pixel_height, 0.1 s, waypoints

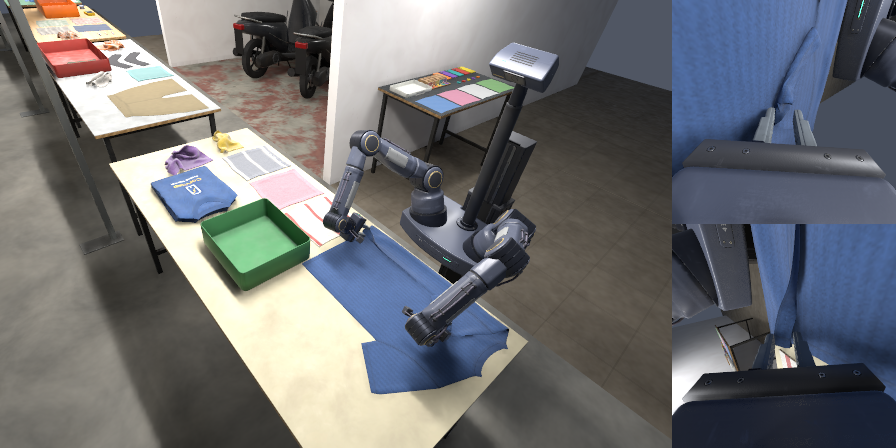R 198 1009 1163, 61 61 51, -46 80 -39, 26. L 435 1008 705, 59 64 49, 49 -77 41, 26. Base. Camera 1045, 5 64 76, 100 -8 0

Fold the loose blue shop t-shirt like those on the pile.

R361231042498500502500 L442328043497500503503 B499500500
